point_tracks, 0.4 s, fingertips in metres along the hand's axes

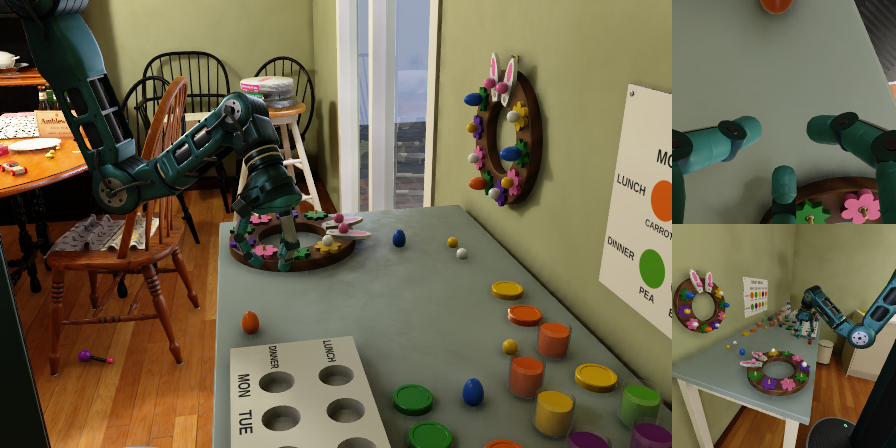R -103 57 1043, 2 93 37, -60 -29 75, 37, tips 0 -27 152, 24 14 153, -23 13 153. Base. Camera 521, -2 -93 -37
0: (269.5, 189.0, 0.998)
1: (282.9, 262.3, 1.022)
2: (265.1, 251.1, 1.065)
3 thumb: (0.000, -0.027, 0.152)
4 index: (0.024, 0.014, 0.153)
5 middle: (-0.023, 0.013, 0.153)
base: (0.000, 0.000, 0.000)

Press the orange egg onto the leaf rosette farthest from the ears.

0: (244.5, 215.3, 0.927)
1: (258.4, 293.9, 0.949)
2: (241.4, 280.4, 0.993)
4 index: (0.024, 0.013, 0.153)
5 middle: (-0.023, 0.013, 0.152)
